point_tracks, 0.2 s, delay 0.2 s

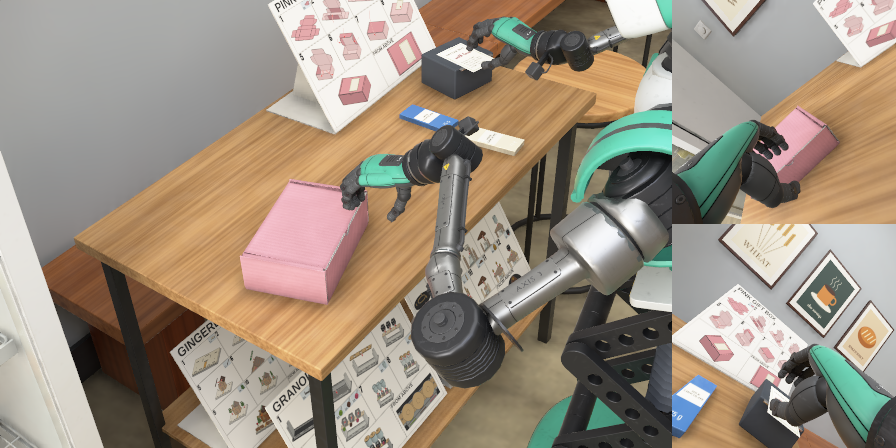R 301 -354 1886, -48 28 83, -59 -81 -6, 31, tips 15 24 125, 21 70 125, 4 70 125, -13 71 122, -27 73 109. L 67 -31 1512, -16 69 70, 84 47 -27, 48, tips 15 -15 124, 21 -78 126, 4 -79 125, -12 -79 121, -28 -80 109. Base. Camera 1040, -6 -78 -62
0: (515.9, 27.0, 1.786)
1: (486.1, 63.8, 1.888)
2: (471.9, 43.6, 1.885)
3: (0.015, 0.024, 0.125)
4: (0.021, 0.070, 0.125)
5: (0.004, 0.070, 0.125)
6: (-0.013, 0.071, 0.122)
7: (-0.027, 0.073, 0.109)
10: (389.2, 150.6, 1.428)
11: (392.3, 213.9, 1.503)
12: (357.6, 195.1, 1.521)
13: (0.015, -0.015, 0.124)
14: (0.021, -0.078, 0.126)
15: (0.004, -0.079, 0.125)
16: (-0.012, -0.079, 0.121)
17: (-0.028, -0.080, 0.109)
base: (0.000, 0.000, 0.000)

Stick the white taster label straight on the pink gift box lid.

0: (530.7, 11.0, 1.789)
1: (501.8, 45.9, 1.896)
2: (490.0, 24.1, 1.895)
3: (0.015, 0.023, 0.125)
10: (389.1, 150.7, 1.428)
11: (392.2, 213.9, 1.503)
12: (357.5, 195.1, 1.521)
15: (0.004, -0.079, 0.126)
